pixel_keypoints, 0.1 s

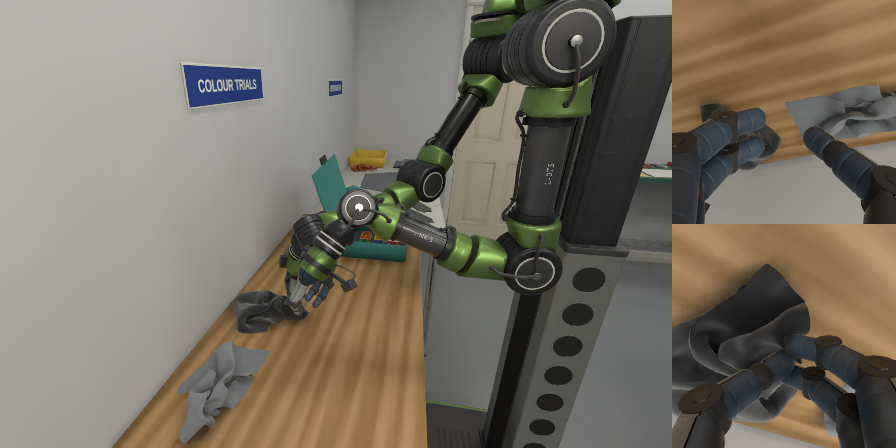R -125 208 965, -17 94 31, 40 35 -85, 0, tips 0 -1 142, 12 11 144, -12 1 145. L -64 170 744, -27 79 55, -60 31 -74, 28, tips 0 23 146, 12 -22 146, -12 -22 146. Base. Camera 1494, 0 -92 -38

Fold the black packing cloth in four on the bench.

R457535485452591489455597489t500514492i500491496m500486493 L483556500463624503475610497t500499500i500501500m500500500 B500500500
